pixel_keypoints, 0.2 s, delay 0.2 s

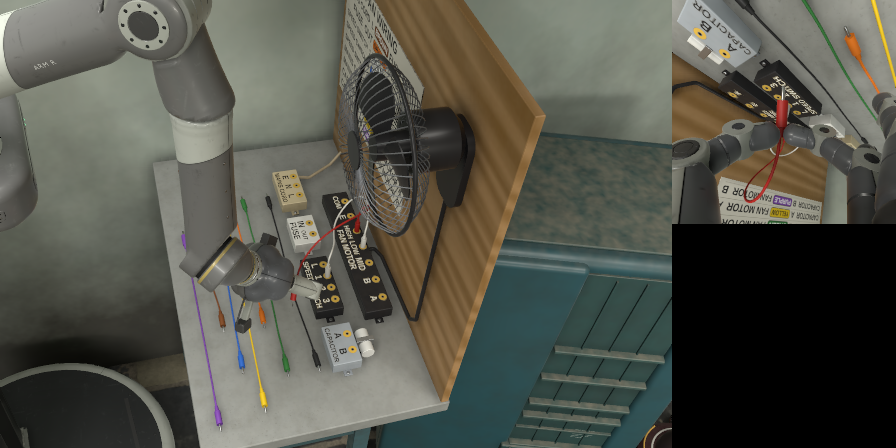R -77 109 1383, 38 22 90, -87 -24 42, 2, tips 0 -16 159, 30 95 177, 0 10 162, -30 94 176. Base. Camera 1211, 7 -68 -73

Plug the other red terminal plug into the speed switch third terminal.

R473564523501563526494558523t500515490i500500500m500475483r500500500 B500500500
